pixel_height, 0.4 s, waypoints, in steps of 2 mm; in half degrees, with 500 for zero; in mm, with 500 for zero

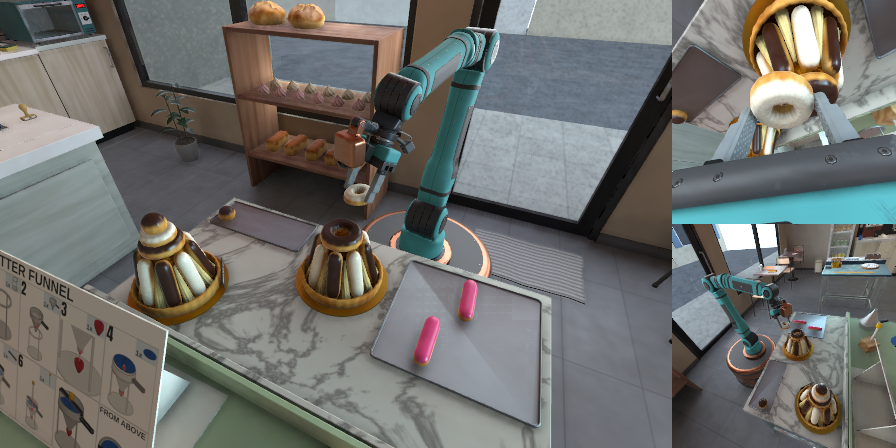R 54 439 683, -35 90 -26, 60 0 -80, 66. Camera 1444, 0 62 78, 100 0 0

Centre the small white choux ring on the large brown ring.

R370193505500498499498
